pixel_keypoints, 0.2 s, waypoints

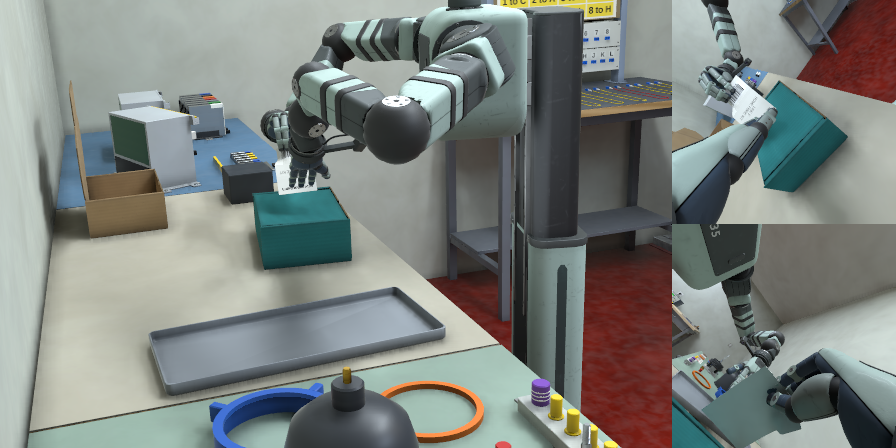R -88 -154 1653, 17 75 -64, 4 -66 -75, 0, tips 13 35 104, 19 42 106, 2 42 105, -10 39 101. L -40 -37 1487, 5 95 30, 19 28 -94, 25, tips 47 -87 62, 22 -120 81, 4 -129 86, -15 -122 82. Base. Camera 537, -5 -95 -29

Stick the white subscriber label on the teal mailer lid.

R449339501457405502457391500t502516493i497488495m501495496r500500500 L473371500479473500475463500t499500500i500500500m500501500r500500500 B500500500
